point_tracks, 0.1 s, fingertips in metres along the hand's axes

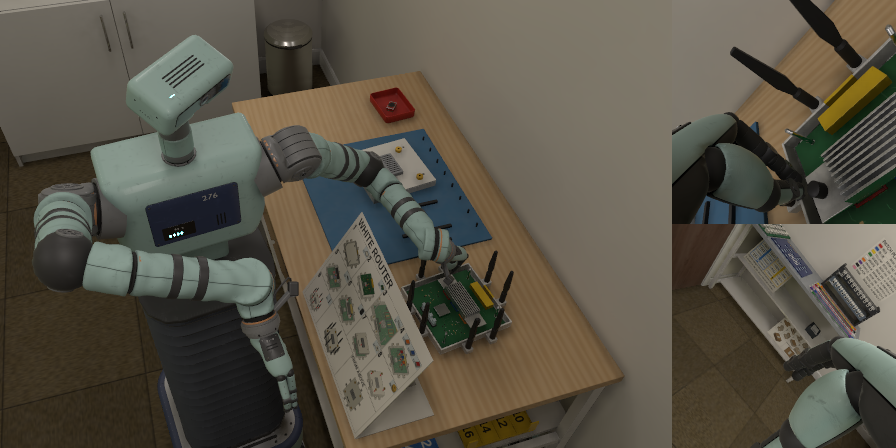R -97 280 1166, -2 67 74, 40 69 -61, 81, tips 13 -10 103, 18 89 104, 3 90 105. L 296 121 1696, -10 59 80, -83 40 -40, 0, tips 11 -34 105, 15 -42 105, 6 -37 57. Base. Camera 1405, 2 -67 -74
0: (277.7, 344.5, 1.077)
1: (270.9, 357.3, 1.197)
2: (290.7, 404.5, 1.136)
3 thumb: (0.013, -0.010, 0.103)
4 index: (0.018, 0.089, 0.104)
5 middle: (0.003, 0.090, 0.105)
10: (461.2, 243.8, 1.600)
11: (446.5, 271.6, 1.692)
12: (452.3, 268.3, 1.700)
13 thumb: (0.011, -0.034, 0.105)
14 index: (0.015, -0.042, 0.105)
15 middle: (0.006, -0.037, 0.057)
base: (0.000, 0.000, 0.000)

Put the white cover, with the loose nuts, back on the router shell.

0: (277.8, 344.6, 1.077)
1: (271.0, 357.4, 1.197)
2: (290.8, 404.6, 1.136)
10: (461.3, 243.4, 1.599)
11: (446.6, 271.2, 1.691)
12: (452.5, 267.9, 1.699)
13 thumb: (0.013, -0.038, 0.103)
14 index: (0.016, -0.039, 0.104)
